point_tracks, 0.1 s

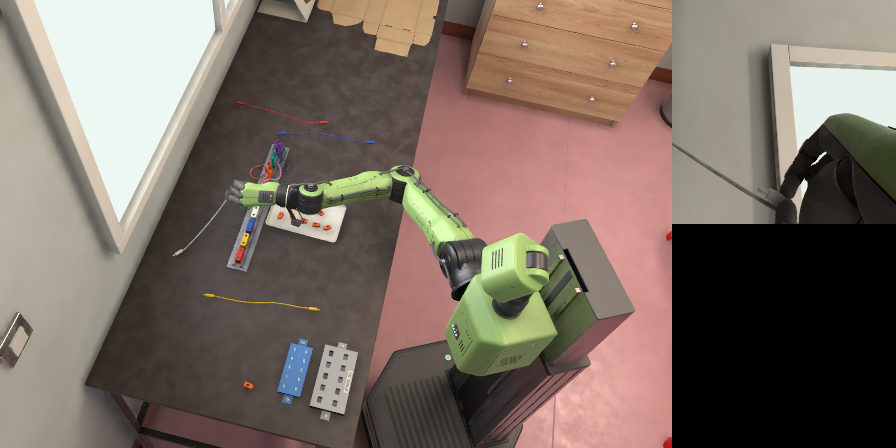R -286 -97 1799, -75 -33 58, -65 19 -73, 0, tips 16 39 106, 19 56 108, 6 45 63, -10 43 55. Base. Camera 1669, 7 -53 -84
0: (260.8, 201.3, 1.730)
1: (233.9, 187.3, 1.807)
2: (228.3, 188.4, 1.792)
3: (0.016, 0.039, 0.106)
4: (0.019, 0.056, 0.108)
5: (0.006, 0.045, 0.063)
6: (-0.010, 0.043, 0.055)
base: (0.000, 0.000, 0.000)

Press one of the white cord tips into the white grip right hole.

0: (266.0, 201.1, 1.750)
1: (241.3, 187.6, 1.833)
2: (235.4, 189.6, 1.820)
3: (0.019, 0.052, 0.098)
4: (0.021, 0.043, 0.099)
6: (-0.010, 0.043, 0.056)
